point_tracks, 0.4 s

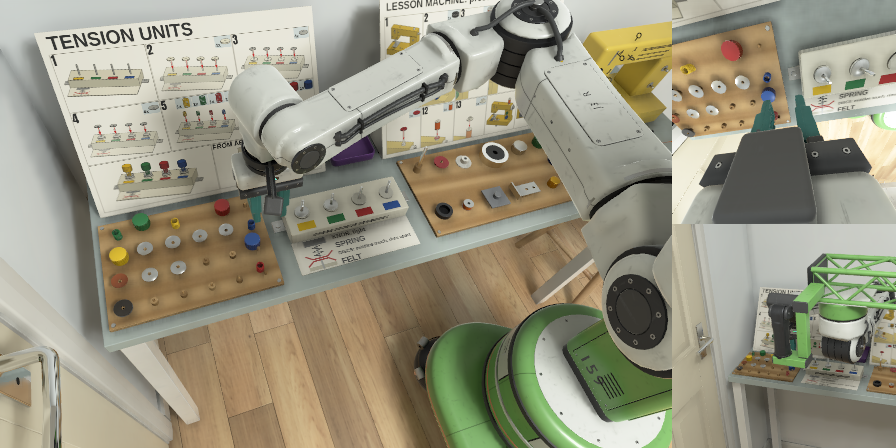R -111 -25 745, -11 54 83, 93 -23 28, 32. Base. Camera 704, 12 -54 -83
0: (266.5, 159.4, 0.646)
1: (251.8, 211.4, 0.738)
2: (282.7, 204.3, 0.753)
base: (0.000, 0.000, 0.000)

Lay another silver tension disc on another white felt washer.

0: (198.6, 183.1, 0.614)
1: (191.8, 234.1, 0.707)
2: (225.3, 226.4, 0.721)
